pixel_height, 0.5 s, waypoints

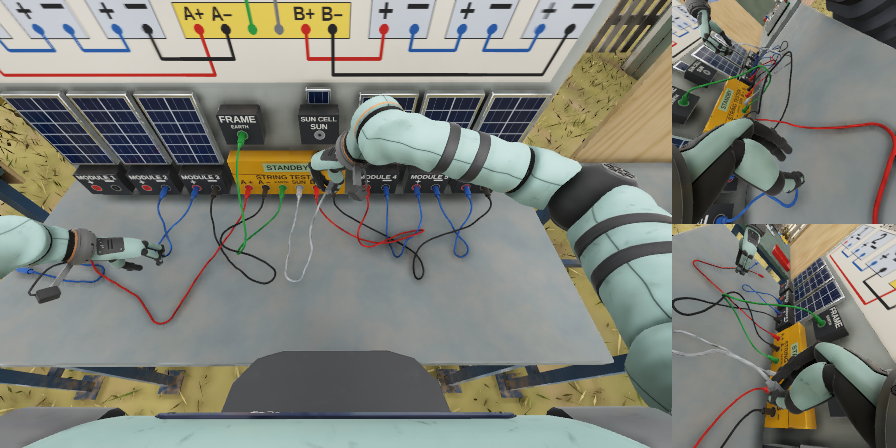R -15 417 385, 7 99 13, -88 -1 48, 8, tips 12 27 105, 19 47 106, 4 49 105. L -410 543 275, -6 99 13, -90 0 -43, 26, tips 13 -20 104, 18 -59 105, 4 -59 105. Base. Head 0 54. Camera 632, 0 82 57, 100 0 0

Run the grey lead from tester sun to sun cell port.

R317149252498446499492t503520493i498487495m500494497 L147263088500500500501t500500500i501500500m500500500 B500500500
